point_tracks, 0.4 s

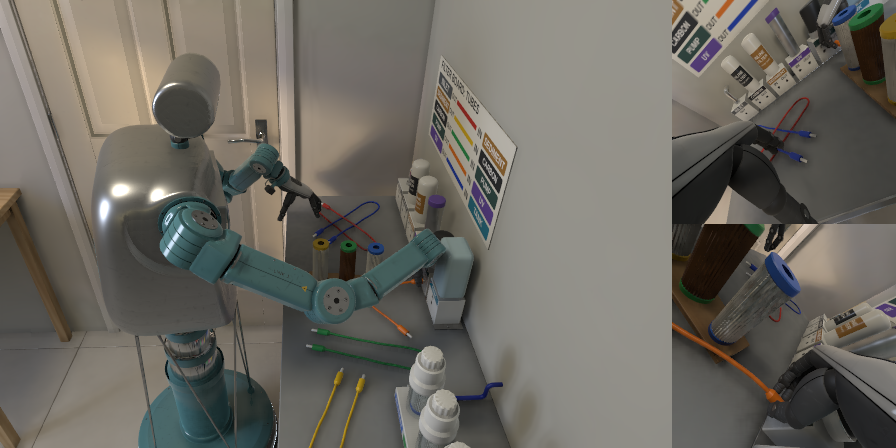R 225 151 1318, 17 79 59, -7 -58 81, 12, tips 15 32 125, 21 59 125, 4 58 126. L -114 -26 1479, -8 82 57, -95 11 -30, 96, tips 15 12 123, 21 -106 124, 4 -106 125. Base. Camera 928, 3 -81 -58
0: (413.1, 244.5, 1.248)
1: (417.6, 281.7, 1.305)
2: (415.2, 274.0, 1.331)
3: (0.015, 0.032, 0.125)
4: (0.021, 0.059, 0.125)
5: (0.004, 0.058, 0.126)
10: (299.6, 180.9, 1.411)
11: (279.7, 216.6, 1.462)
12: (316.1, 212.6, 1.496)
13: (0.015, 0.012, 0.123)
14: (0.021, -0.106, 0.124)
15: (0.004, -0.106, 0.125)
base: (0.000, 0.000, 0.000)

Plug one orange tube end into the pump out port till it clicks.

0: (409.1, 245.1, 1.248)
1: (411.8, 284.2, 1.300)
2: (408.8, 273.9, 1.334)
3: (0.015, 0.027, 0.124)
4: (0.021, 0.066, 0.125)
5: (0.004, 0.066, 0.126)
10: (299.5, 180.9, 1.411)
11: (279.6, 216.6, 1.462)
12: (316.1, 212.7, 1.496)
